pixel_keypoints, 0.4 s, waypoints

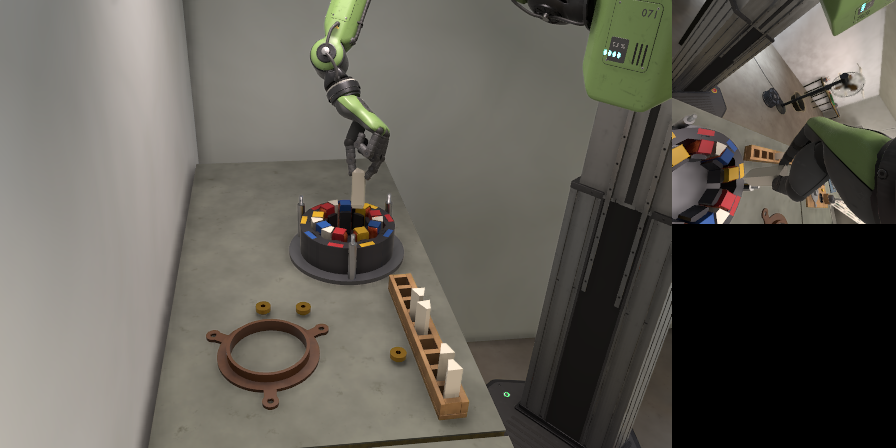R 48 -101 1189, -21 97 9, 91 23 -35, 7, tips 15 31 124, 16 61 125, 7 45 63, -10 44 56. Base. Camera 725, 2 -86 -50

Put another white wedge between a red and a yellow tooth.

R498305552481392551489395553t505540479i508461477m500500500r500500500 B500500500
